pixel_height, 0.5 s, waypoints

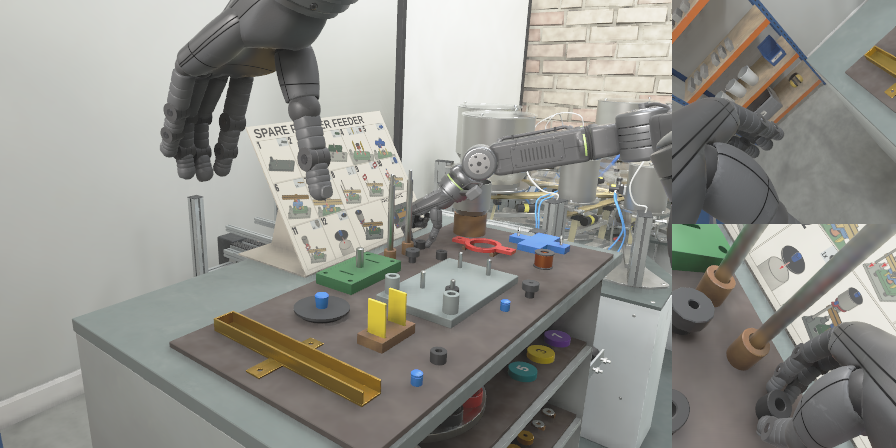R 176 374 1113, -6 100 1, -98 -6 20, 15, tips 13 26 104, 20 54 105, 5 54 105, -8 34 55, -18 33 49. L -47 72 355, 0 100 0, 75 0 -66, 81, tips 13 10 103, 18 -89 104, 3 -90 105, -11 -90 102, -24 -88 86. Base. Camera 397, 0 29 96, 100 0 0

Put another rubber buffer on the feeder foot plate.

R421219071500500500485t502522492i498488497m499489496r500500496l500500497 L262171324500500500500 B500500500
